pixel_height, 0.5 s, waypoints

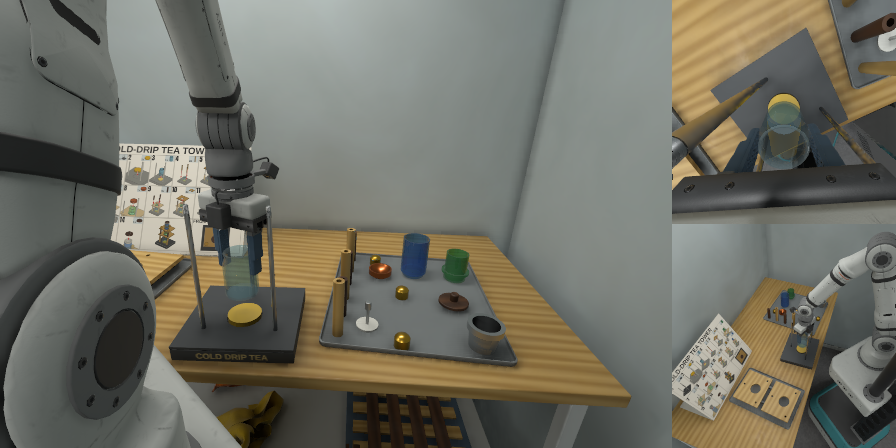R -159 276 517, 0 100 0, 90 0 -44, 57. Base. Camera 414, 1 37 93, 100 -2 0

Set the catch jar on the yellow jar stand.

R241283095500500500490 B500500500
